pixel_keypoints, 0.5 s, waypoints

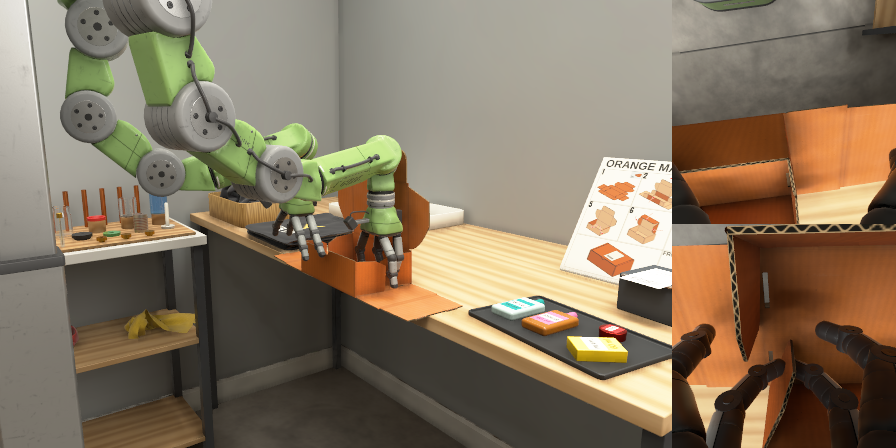R 100 107 1212, 3 98 22, -54 -17 82, 85, tips 18 -66 147, 18 35 147, -18 7 146, -18 -5 146. L -95 60 1331, -2 96 26, -42 -25 87, 126, tips 19 101 127, 18 -102 129, -18 -109 123, -18 100 130. Base. Camera 1211, -1 -98 -21

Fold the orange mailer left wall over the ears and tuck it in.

R544495501549579521537572480t500542502i500478497m500464475r500536475 L460463500450523500471549500t500499500i500500500m500495490r500503497 B500500500
